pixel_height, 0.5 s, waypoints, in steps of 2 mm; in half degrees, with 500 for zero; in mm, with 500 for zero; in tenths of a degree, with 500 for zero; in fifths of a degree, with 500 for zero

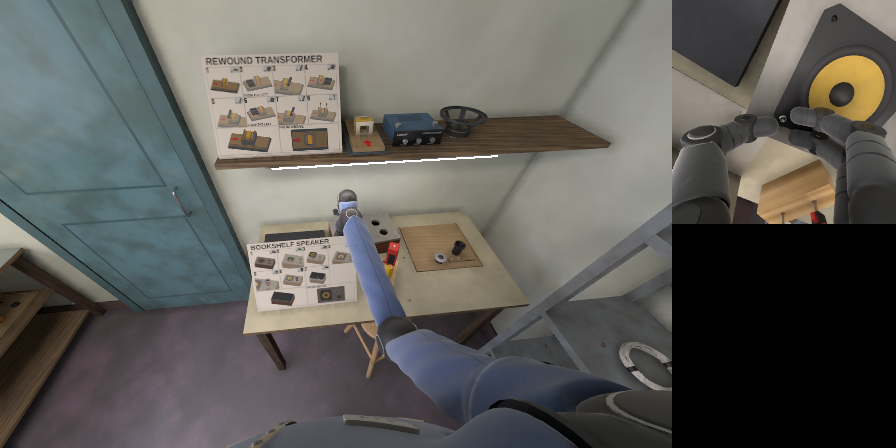R 43 865 732, 0 100 1, 81 0 58, 12, tips 0 -18 159, 15 17 160, -15 16 160. Base. Head -5 45. Camera 1752, 0 71 70, 100 0 0

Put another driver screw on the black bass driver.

R350235458506500500500t500500500i500500500m500499500 B500500500
